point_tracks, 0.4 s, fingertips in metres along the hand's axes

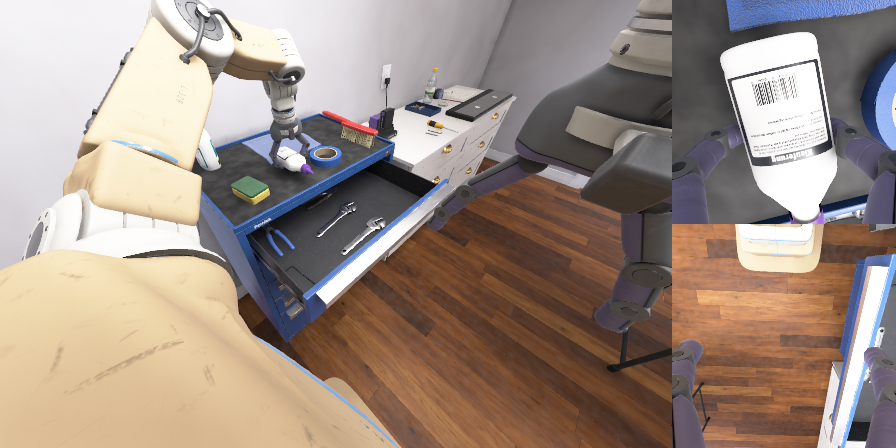R 163 32 208, 0 71 70, -70 -51 51, 126, tips 0 -74 146, 0 74 147. L -145 -201 720, -5 56 83, 84 -42 34, 56, tips 0 40 146, 0 -33 146. Camera 550, 0 -71 -71
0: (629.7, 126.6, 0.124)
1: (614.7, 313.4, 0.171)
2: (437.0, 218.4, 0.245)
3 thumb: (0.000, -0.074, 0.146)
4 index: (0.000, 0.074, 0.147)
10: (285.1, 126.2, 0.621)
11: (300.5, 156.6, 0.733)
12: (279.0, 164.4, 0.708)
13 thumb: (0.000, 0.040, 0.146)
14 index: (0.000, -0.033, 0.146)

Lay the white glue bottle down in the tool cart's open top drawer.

0: (631.0, 127.0, 0.123)
1: (615.2, 314.0, 0.171)
2: (437.2, 218.6, 0.245)
10: (283.7, 115.8, 0.602)
11: (297.8, 149.4, 0.711)
12: (279.7, 155.6, 0.690)
13 thumb: (0.000, 0.029, 0.145)
14 index: (0.000, -0.016, 0.143)
